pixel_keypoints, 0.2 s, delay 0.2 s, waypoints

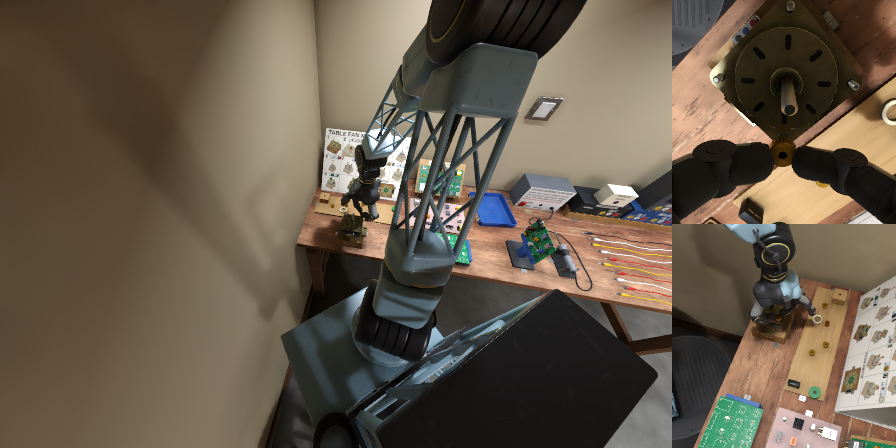R 108 -44 920, 0 61 79, -55 -67 51, 11, tips 0 -19 157, 30 95 176, 0 15 160, -30 95 176. Base. Camera 836, 0 -60 -80

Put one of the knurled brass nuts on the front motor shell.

R528453506526486509524482502t500503498i500501500m500494497r500500500 B500500500
